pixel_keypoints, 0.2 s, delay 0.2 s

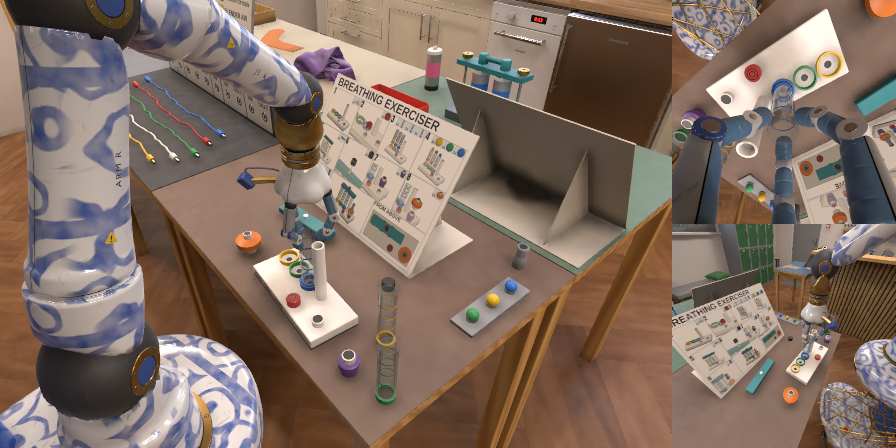R -53 18 817, 1 79 62, 46 -55 70, 27, tips 0 -22 147, 18 10 147, -19 11 147. Base. Camera 658, -3 -79 -61

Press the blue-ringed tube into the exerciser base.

R465427499461527496476501503t500497500i504503500m497502500
